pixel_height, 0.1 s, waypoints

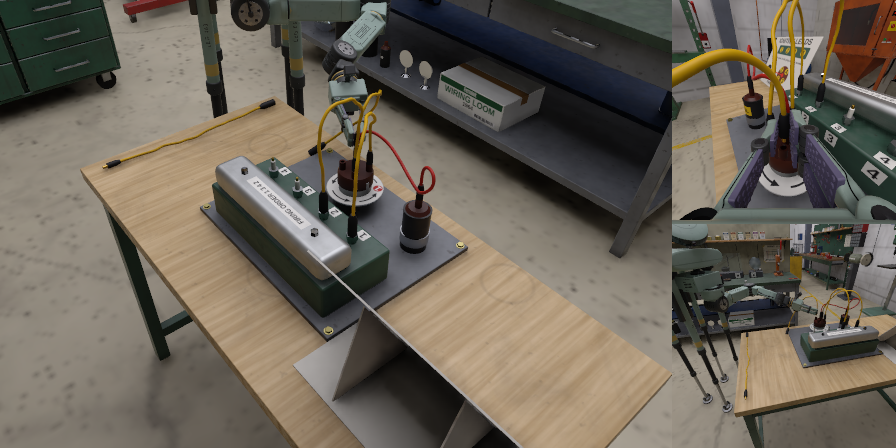R 51 694 1066, 15 26 -95, -99 0 -15, 14. Base. Camera 864, 1 67 74, 100 -1 0

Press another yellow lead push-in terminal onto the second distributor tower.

R355134166500500500486 B500499500
